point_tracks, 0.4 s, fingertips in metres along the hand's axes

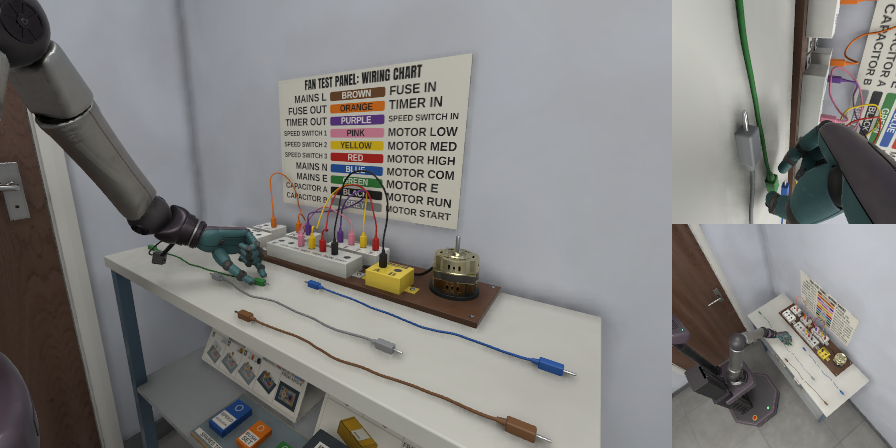R -170 109 710, 70 68 -21, 47 -22 85, 12, tips 16 28 125, 15 66 125, 6 44 74, -10 40 66, -21 39 60. Base. Camera 302, 0 -97 -25
0: (218.7, 235.2, 0.735)
1: (249.1, 277.3, 0.696)
2: (259.4, 271.9, 0.723)
3 thumb: (0.016, 0.028, 0.125)
4 index: (0.015, 0.066, 0.125)
5 middle: (0.006, 0.044, 0.074)
6 ring: (-0.010, 0.040, 0.066)
7 little: (-0.021, 0.039, 0.060)
base: (0.000, 0.000, 0.000)

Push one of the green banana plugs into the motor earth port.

0: (219.0, 236.1, 0.734)
1: (249.6, 278.2, 0.696)
2: (259.6, 272.9, 0.723)
5 middle: (0.006, 0.043, 0.073)
